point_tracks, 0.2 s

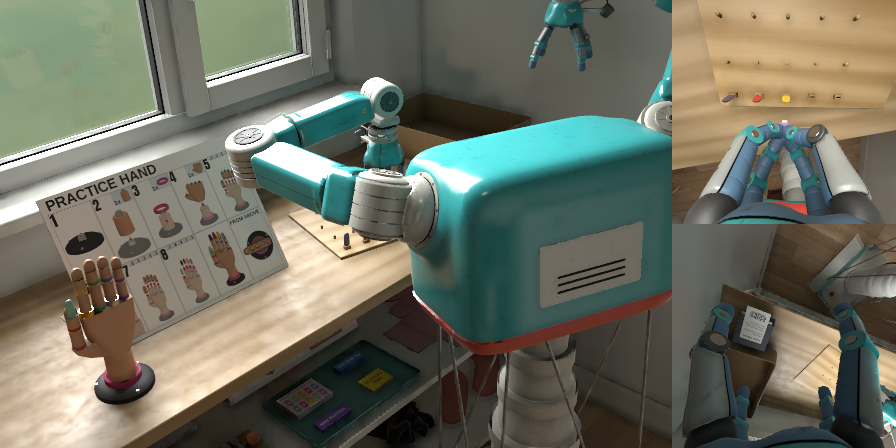R 497 -366 1660, 7 89 46, -93 21 -28, 126, tips 0 -73 123, 72 0 123, 0 72 123, -72 0 123. L 105 -63 1594, 7 88 46, 25 -46 85, 0, tips 0 5 121, 6 0 122, 0 -7 122, -7 0 122. Base. Camera 797, -7 -89 -46
0: (564.1, 2.0, 1.605)
1: (587.8, 52.6, 1.681)
2: (531.6, 62.6, 1.639)
3: (0.000, -0.073, 0.123)
4: (0.072, 0.000, 0.123)
5: (0.000, 0.072, 0.123)
6: (-0.072, 0.000, 0.123)
10: (382.3, 140.3, 1.539)
11: (385.2, 191.2, 1.603)
12: (383.4, 195.3, 1.585)
13: (0.000, 0.005, 0.121)
14: (0.006, 0.000, 0.122)
15: (0.000, -0.007, 0.122)
16: (-0.007, 0.000, 0.122)
base: (0.000, 0.000, 0.000)

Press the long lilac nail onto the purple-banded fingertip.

0: (564.2, 2.1, 1.605)
1: (587.8, 52.6, 1.681)
2: (531.7, 62.7, 1.639)
10: (365.4, 138.6, 1.502)
11: (368.9, 191.0, 1.565)
12: (367.0, 195.1, 1.548)
13: (0.000, -0.023, 0.094)
14: (-0.033, 0.000, 0.075)
15: (0.000, 0.033, 0.075)
16: (0.033, 0.000, 0.075)
